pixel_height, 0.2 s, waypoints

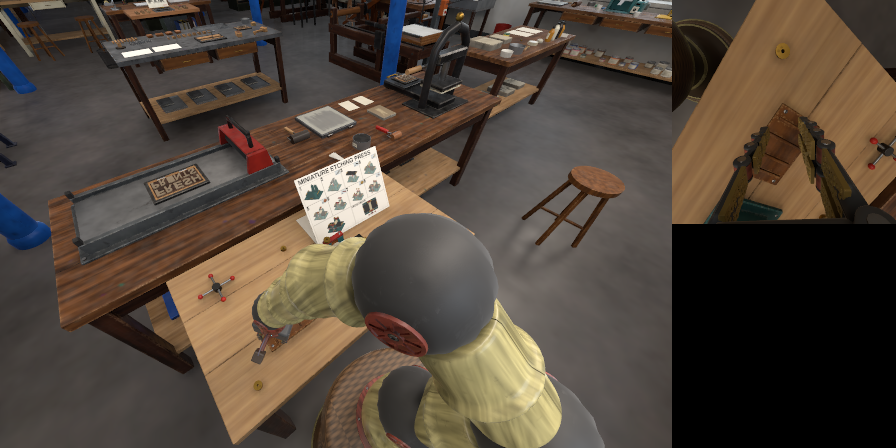R -180 801 266, -17 98 13, -95 -19 23, 43. Base. Head -29 48. Camera 906, 0 75 66, 100 0 0

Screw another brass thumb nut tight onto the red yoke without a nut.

R266352091495483493500 B500500500
